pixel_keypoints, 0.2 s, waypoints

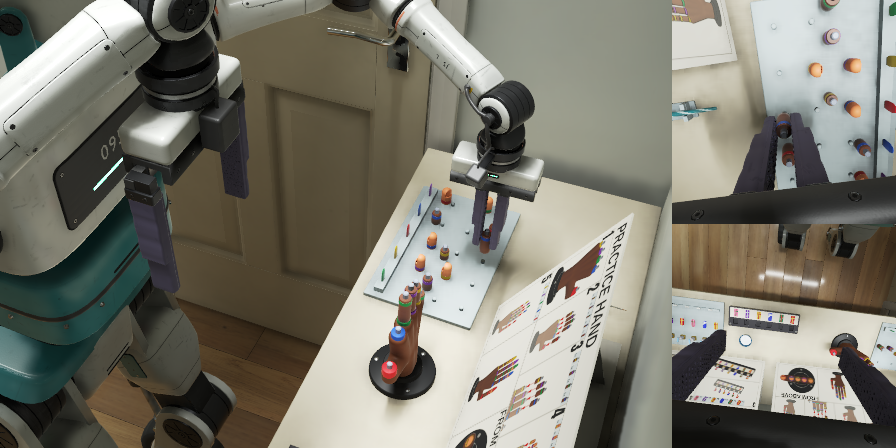R -130 5 873, 1 71 70, 40 -65 65, 128. L 241 22 1432, 1 71 70, -92 -26 28, 16. Base. Camera 1094, -1 -71 -70

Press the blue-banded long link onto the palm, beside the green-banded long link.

R352363500 L655418470639502470652507473
